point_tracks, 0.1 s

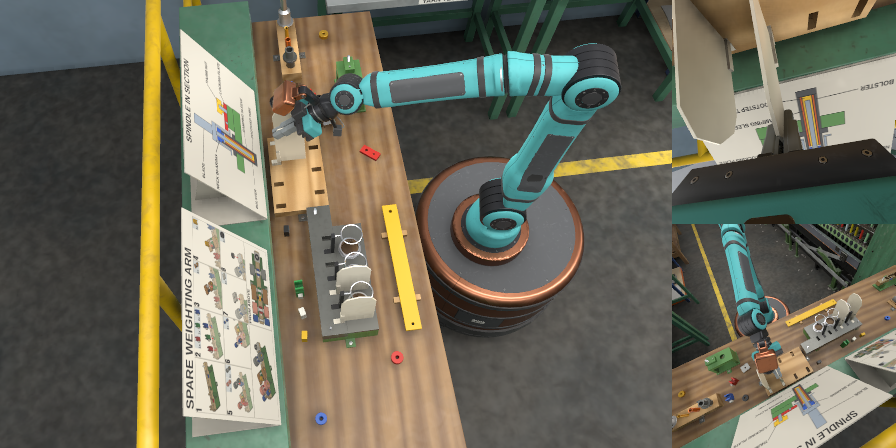R -152 -240 1509, -82 35 45, 13 88 -45, 3. Camera 2227, 0 -45 -89
0: (313.8, 111.7, 1.454)
1: (276.8, 128.4, 1.514)
2: (277.6, 135.4, 1.504)

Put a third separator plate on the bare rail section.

0: (314.4, 104.9, 1.422)
1: (276.6, 122.6, 1.481)
2: (277.3, 128.9, 1.472)
